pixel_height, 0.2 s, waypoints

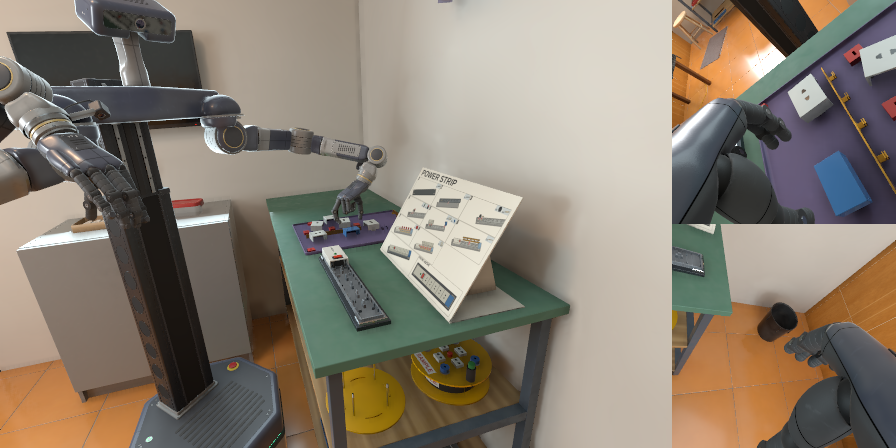R -377 141 520, 0 100 0, 94 0 -35, 96, tips 15 -12 123, 21 106 124, 4 106 125, -13 107 122, -28 104 102. L 25 369 1127, 1 100 -3, 95 0 32, 67, tips 15 -6 124, 24 -87 126, 6 -88 125, -10 -40 66, -21 -39 60. Base. Camera 454, -2 33 95, 100 6 0

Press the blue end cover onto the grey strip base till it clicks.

R114214313t500500500 L350219069503500500501t500500500i500500500r500500500l500500500 B500500500
